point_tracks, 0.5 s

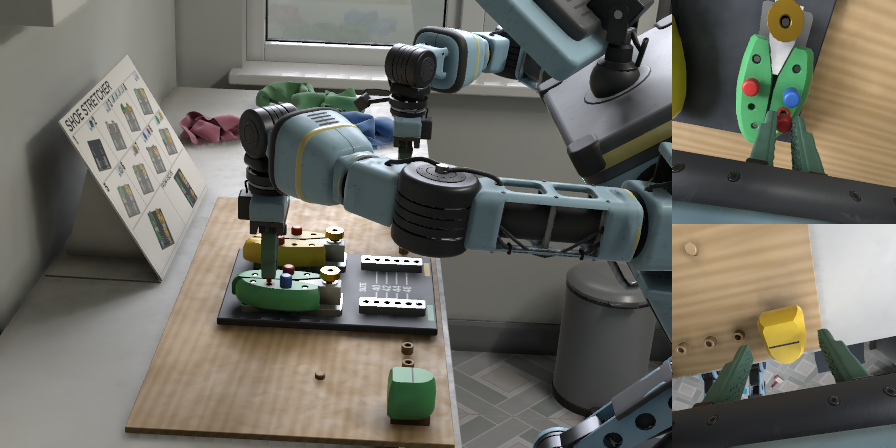R 125 -88 1915, -4 92 39, 5 -39 92, 72. L -97 61 1522, -4 92 39, -4 39 -92, 16. Base. Camera 757, 3 -92 -39
0: (406.6, 112.6, 1.868)
1: (402.8, 184.0, 1.873)
2: (402.3, 166.7, 1.958)
10: (269.7, 188.5, 1.475)
11: (267.3, 270.2, 1.505)
12: (269.9, 259.6, 1.539)
base: (0.000, 0.000, 0.000)

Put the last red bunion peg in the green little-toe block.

0: (405.6, 131.7, 1.883)
1: (401.9, 202.5, 1.887)
2: (401.4, 184.5, 1.972)
10: (269.6, 198.8, 1.481)
11: (267.9, 277.5, 1.519)
12: (269.3, 271.5, 1.538)
